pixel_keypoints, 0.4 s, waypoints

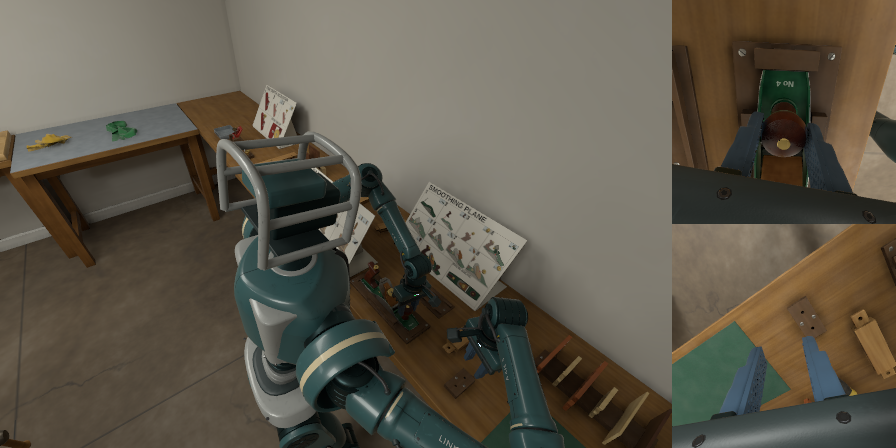R 332 337 775, -2 76 65, -24 -63 74, 35. L 236 282 1072, 0 76 65, -91 26 -31, 38. Base. Camera 1826, 0 -76 -65

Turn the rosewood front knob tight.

R653668500 L575591501563621517577629484 B500500500
